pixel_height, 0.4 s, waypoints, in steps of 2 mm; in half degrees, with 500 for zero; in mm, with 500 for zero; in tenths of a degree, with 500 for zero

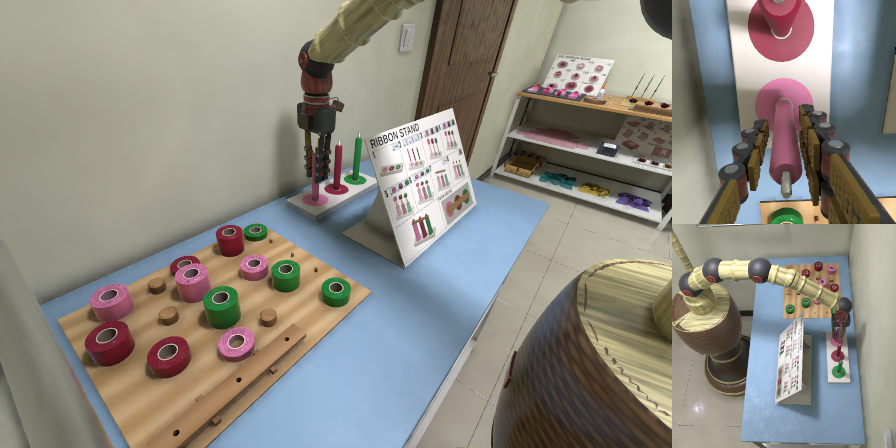R -37 372 811, 0 100 -1, 77 -1 -64, 29. Base. Camera 1262, 3 55 83, 100 -5 0

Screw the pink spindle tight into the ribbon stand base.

R314171445500388501483 B500501500
